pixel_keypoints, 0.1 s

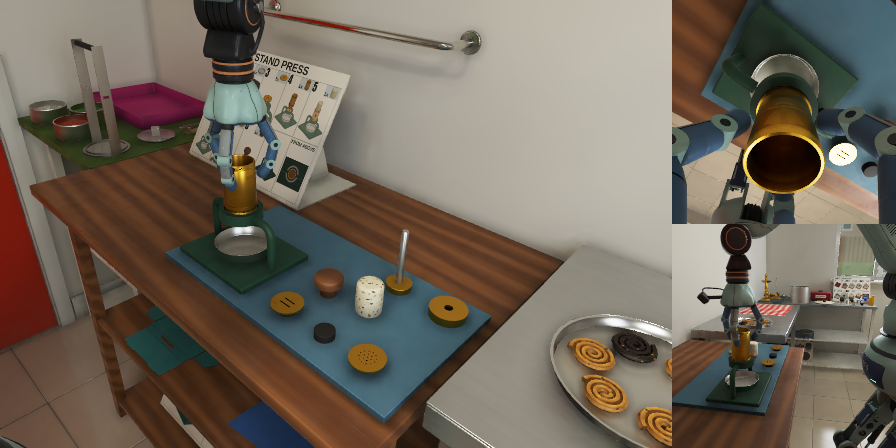R -157 -84 808, -5 87 49, 78 34 -52, 58, tips 0 -37 147, 32 18 146, -32 19 147. Base. Camera 1312, 4 -87 -50

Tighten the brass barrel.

R399312500379416484427426516t500500500i500500500m499501500 B500500500
